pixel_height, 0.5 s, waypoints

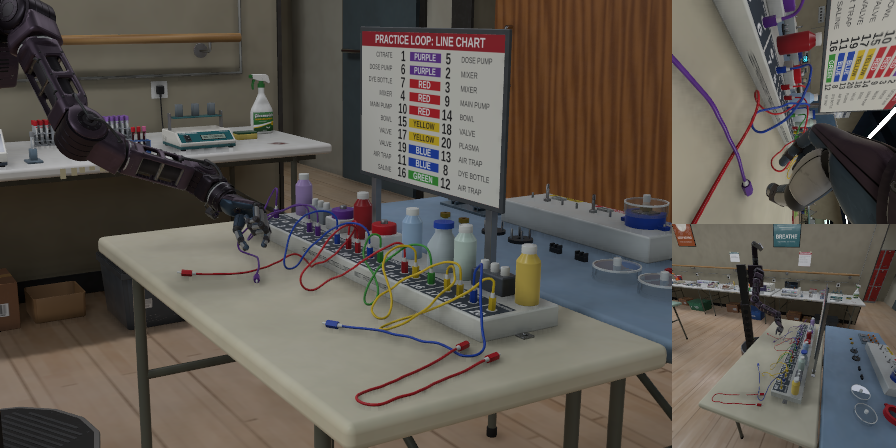R -168 459 1813, 16 73 -66, 98 -17 5, 14, tips 12 21 104, 13 58 105, 6 37 62, -8 34 56, -18 33 50. Base. Camera 526, 0 22 97, 100 0 0

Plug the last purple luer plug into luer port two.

R254257042492498504499t500499500i499500500m500500500r500500499l499500499 B500500500
